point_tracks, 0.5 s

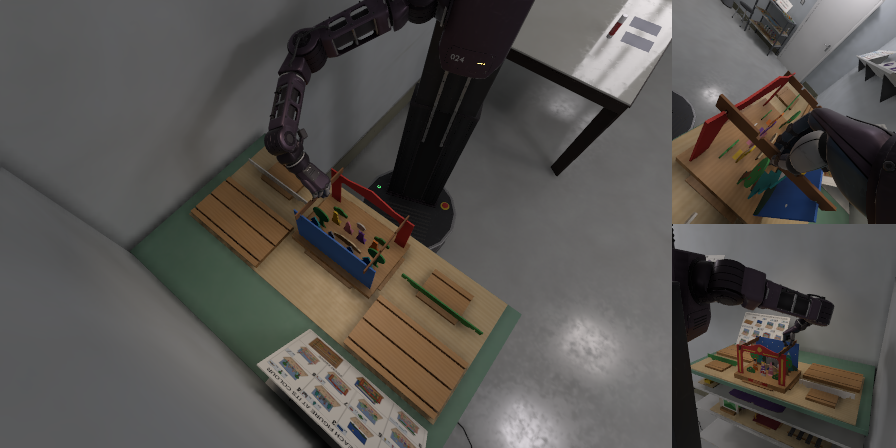R -45 -93 1020, 2 43 90, 85 47 -25, 0, tips 13 32 105, 20 45 105, 5 43 105, -8 36 47, -18 35 43. Base. Camera 1953, 0 -43 -90
0: (316.5, 166.5, 0.912)
1: (316.5, 188.9, 1.023)
2: (322.3, 192.1, 1.018)
3: (0.013, 0.032, 0.105)
4: (0.020, 0.045, 0.105)
5: (0.005, 0.043, 0.105)
6: (-0.008, 0.036, 0.047)
7: (-0.018, 0.035, 0.043)
base: (0.000, 0.000, 0.000)

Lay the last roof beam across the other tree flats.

0: (317.0, 168.5, 0.922)
1: (316.9, 190.6, 1.032)
2: (322.7, 193.7, 1.027)
3: (0.013, 0.045, 0.100)
4: (0.018, 0.040, 0.102)
5: (0.004, 0.036, 0.101)
6: (-0.008, 0.036, 0.046)
